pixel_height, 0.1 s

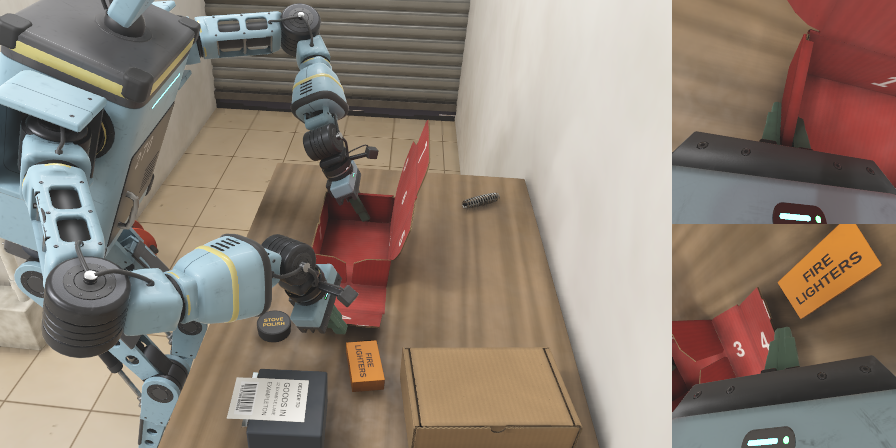R 10 760 755, 41 89 18, -26 31 -91, 0. L 73 776 1145, 47 88 -6, -12 0 -99, 9. Base. Camera 799, 0 58 82, 100 -1 0

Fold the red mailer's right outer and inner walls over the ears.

R341313049515489503500 L364219005499500496498
